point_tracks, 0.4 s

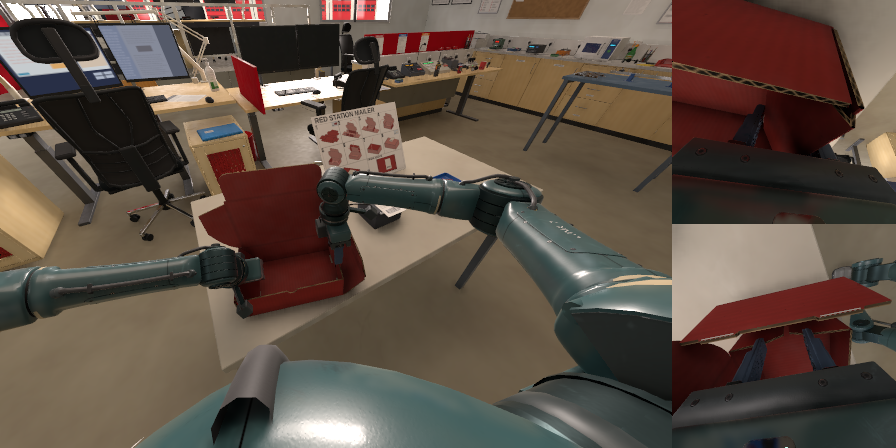R -2 73 605, 1 73 68, 26 66 -71, 52. L -235 142 601, -11 31 95, -97 17 -16, 53. Base. Head -16 43. Camera 549, 0 -73 -68
0: (333.7, 216.7, 0.523)
1: (330.9, 240.4, 0.631)
2: (337.9, 260.2, 0.580)
10: (232.8, 271.4, 0.487)
11: (233.2, 278.9, 0.595)
12: (261.3, 273.2, 0.607)
base: (0.000, 0.000, 0.000)
head: (-0.278, 0.750)

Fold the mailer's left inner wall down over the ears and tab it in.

0: (333.9, 217.8, 0.528)
1: (331.2, 241.3, 0.636)
2: (338.1, 261.0, 0.585)
10: (227.1, 272.8, 0.488)
11: (237.0, 278.3, 0.599)
12: (248.1, 276.1, 0.603)
head: (-0.276, 0.750)
